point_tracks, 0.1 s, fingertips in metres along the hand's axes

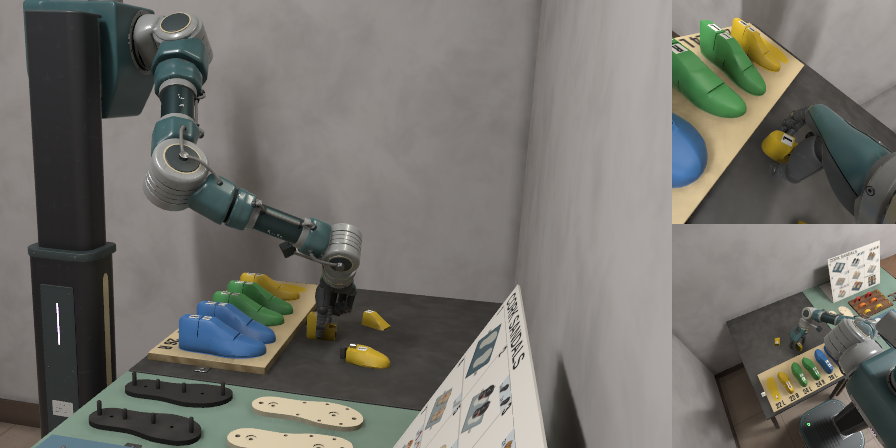R -30 207 1347, -19 96 22, 10 -20 97, 48, tips 14 15 124, 24 78 126, 6 78 125, -10 40 66, -22 39 59. Base. Camera 511, 4 -98 -21
0: (331.4, 269.2, 1.321)
1: (318.4, 330.9, 1.314)
2: (322.3, 319.1, 1.381)
3 thumb: (0.014, 0.015, 0.124)
4 index: (0.024, 0.078, 0.126)
5 middle: (0.006, 0.078, 0.125)
6 ring: (-0.010, 0.040, 0.066)
7 little: (-0.022, 0.039, 0.059)
base: (0.000, 0.000, 0.000)

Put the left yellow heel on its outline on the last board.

0: (331.4, 269.0, 1.321)
1: (318.6, 330.1, 1.318)
2: (322.2, 319.5, 1.377)
3 thumb: (0.015, 0.020, 0.124)
4 index: (0.024, 0.072, 0.126)
5 middle: (0.006, 0.073, 0.125)
7 little: (-0.021, 0.039, 0.059)
